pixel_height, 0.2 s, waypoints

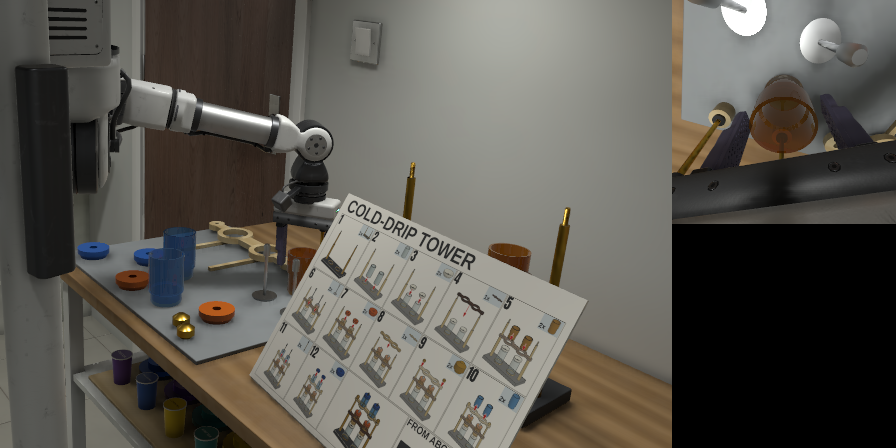R -20 479 1274, 0 100 0, -96 0 29, 75. Base. Camera 548, 2 30 95, 100 -8 0

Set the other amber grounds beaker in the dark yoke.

R303260070500500500476
